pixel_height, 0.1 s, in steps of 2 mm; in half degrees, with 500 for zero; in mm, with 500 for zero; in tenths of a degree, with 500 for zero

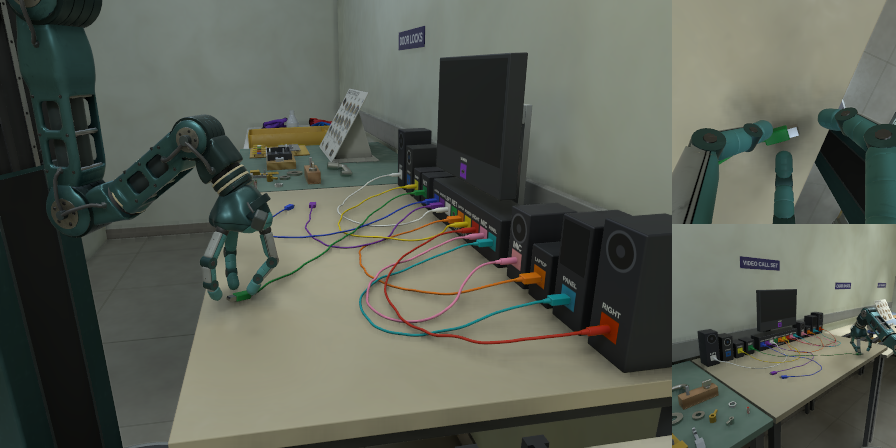R -168 330 727, -10 98 -16, -99 -9 5, 45, tips 0 -22 152, 40 23 153, -21 12 152. Base. Camera 1210, -1 30 95, 100 3 0

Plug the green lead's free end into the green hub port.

R239287437500500500501t500500500i501500500m500500500 B500500500
